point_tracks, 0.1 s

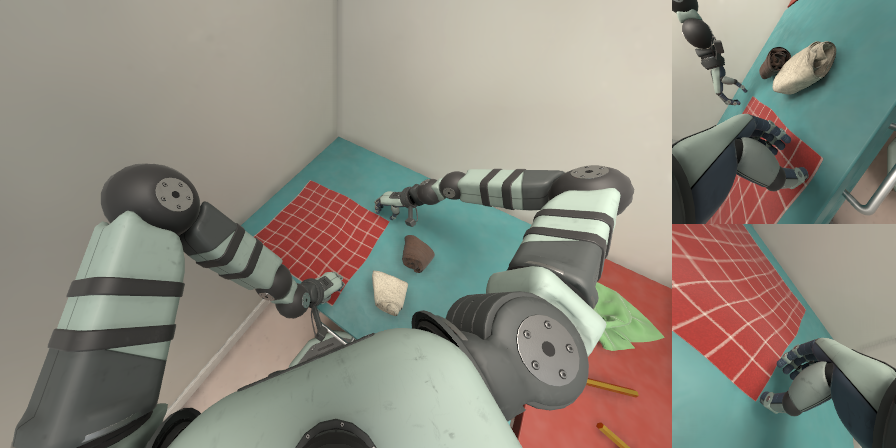R 173 -35 786, 0 53 85, -81 -50 31, 38, tips 12 14 104, 18 64 106, 3 65 105, -10 65 102. L -13 200 644, -2 52 85, -72 59 -37, 38, tips 13 -14 104, 18 -65 105, 3 -65 105, -10 -66 102. Base. Head -20 58. Camera 1491, 0 -53 -85
0: (391.6, 190.8, 0.684)
1: (391.6, 217.0, 0.777)
2: (377.1, 208.9, 0.795)
3: (0.012, 0.014, 0.104)
4: (0.018, 0.064, 0.106)
5: (0.003, 0.065, 0.105)
6: (-0.010, 0.065, 0.102)
10: (330.2, 279.8, 0.542)
11: (322.8, 299.9, 0.633)
12: (337.6, 285.6, 0.655)
13: (0.013, -0.014, 0.104)
14: (0.018, -0.065, 0.105)
15: (0.003, -0.065, 0.105)
16: (-0.010, -0.066, 0.102)
base: (0.000, 0.000, 0.000)
head: (-0.349, 1.012)

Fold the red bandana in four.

0: (391.6, 190.9, 0.683)
1: (391.4, 217.2, 0.776)
2: (377.0, 208.9, 0.794)
3: (0.013, 0.014, 0.104)
10: (329.8, 280.0, 0.542)
11: (322.4, 300.1, 0.633)
12: (337.2, 285.8, 0.655)
head: (-0.350, 1.012)
